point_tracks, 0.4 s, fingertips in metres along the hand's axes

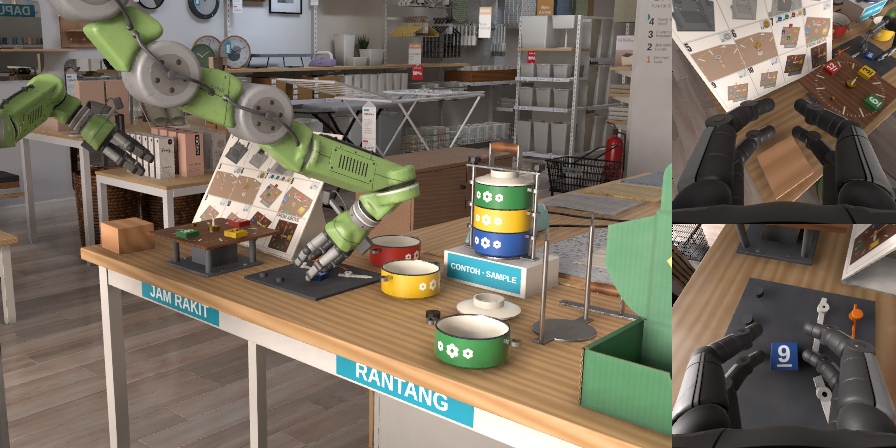R -45 82 1607, -62 61 50, 49 -19 85, 45, tips 18 -31 146, 18 30 147, -18 30 147, -18 -31 146. L -441 -139 1841, 78 58 26, 16 21 -96, 21, tips 18 18 147, 18 -18 147, -18 -18 147, -18 18 147. Base. Camera 462, 0 -98 -22
0: (350.3, 227.4, 1.548)
1: (304.1, 267.8, 1.580)
2: (320.9, 260.3, 1.634)
3 thumb: (0.018, -0.031, 0.146)
4 index: (0.018, 0.030, 0.147)
5 middle: (-0.018, 0.030, 0.147)
6 ring: (-0.018, -0.031, 0.146)
10: (97.7, 130.4, 1.810)
11: (141.7, 163.4, 1.821)
12: (143.0, 160.9, 1.860)
13 thumb: (0.018, 0.018, 0.147)
14 index: (0.018, -0.018, 0.147)
15 middle: (-0.018, -0.018, 0.147)
16 ring: (-0.018, 0.018, 0.147)
base: (0.000, 0.000, 0.000)

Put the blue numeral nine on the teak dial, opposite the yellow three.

0: (350.2, 227.6, 1.548)
1: (305.6, 267.5, 1.584)
2: (319.7, 261.2, 1.630)
3 thumb: (0.018, -0.023, 0.146)
4 index: (0.018, 0.025, 0.147)
5 middle: (-0.018, 0.023, 0.147)
6 ring: (-0.018, -0.023, 0.146)
10: (97.6, 130.3, 1.810)
11: (141.6, 163.4, 1.821)
12: (142.9, 160.9, 1.860)
13 thumb: (0.019, 0.018, 0.146)
14 index: (0.018, -0.019, 0.146)
15 middle: (-0.018, -0.019, 0.146)
16 ring: (-0.018, 0.018, 0.146)
